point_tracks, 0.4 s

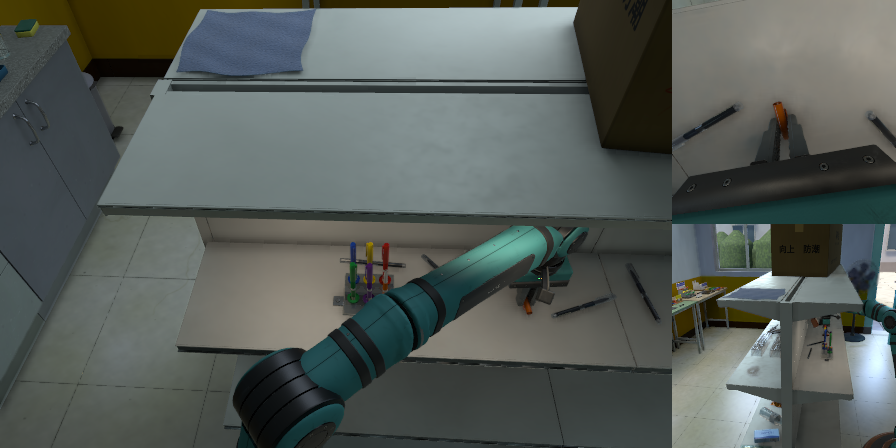R 393 155 1060, 4 67 74, -100 4 2, 12. Base. Camera 923, -4 -67 -74
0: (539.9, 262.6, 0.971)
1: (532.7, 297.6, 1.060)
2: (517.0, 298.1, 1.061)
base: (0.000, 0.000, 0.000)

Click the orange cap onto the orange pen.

0: (537.3, 267.4, 0.932)
1: (509.2, 290.4, 1.038)
2: (500.1, 290.0, 1.034)
